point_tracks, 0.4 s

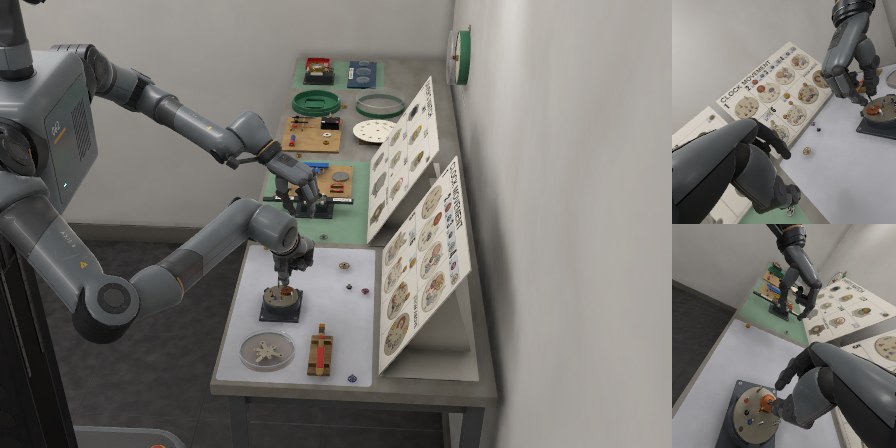R -100 108 1686, -6 81 58, 40 -51 76, 3, tips 17 32 124, 25 60 125, 6 43 75, -13 41 67. L -78 -32 1837, 21 87 44, -86 -4 50, 22, tips 16 -20 124, 26 -72 125, 6 -44 75, -13 -41 66. Base. Camera 1092, 1 -84 -55
0: (289.4, 228.4, 1.617)
1: (285.3, 277.5, 1.678)
2: (290.2, 271.3, 1.695)
3: (0.017, 0.032, 0.124)
4: (0.025, 0.060, 0.125)
5: (0.006, 0.043, 0.075)
6: (-0.013, 0.041, 0.067)
10: (288.9, 161.6, 1.784)
11: (293.5, 208.7, 1.848)
12: (309.0, 209.3, 1.827)
13: (0.016, -0.020, 0.124)
14: (0.026, -0.072, 0.125)
15: (0.006, -0.044, 0.075)
16: (-0.013, -0.041, 0.066)
base: (0.000, 0.000, 0.000)

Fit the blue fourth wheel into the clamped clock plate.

0: (289.3, 225.0, 1.613)
1: (285.2, 274.4, 1.674)
2: (290.1, 268.2, 1.691)
3: (0.017, 0.032, 0.123)
4: (0.024, 0.060, 0.125)
10: (288.9, 161.6, 1.784)
11: (293.5, 208.7, 1.848)
12: (308.9, 209.3, 1.826)
13: (0.016, -0.019, 0.124)
